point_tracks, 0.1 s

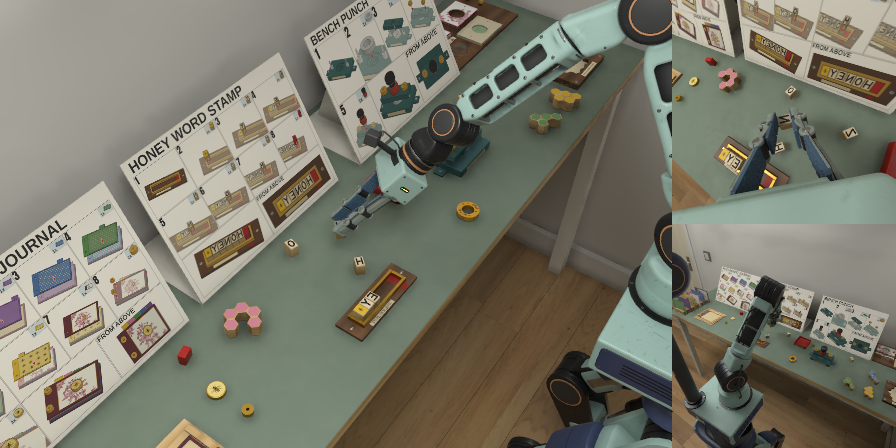R 14 -8 1487, -65 56 51, -8 -72 69, 23. Base. Camera 1175, 1 -69 -72
0: (387.3, 180.6, 1.426)
1: (343.8, 227.1, 1.473)
2: (341.7, 210.5, 1.502)
base: (0.000, 0.000, 0.000)

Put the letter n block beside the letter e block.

0: (391.2, 184.5, 1.424)
1: (350.5, 236.1, 1.457)
2: (344.2, 223.8, 1.479)
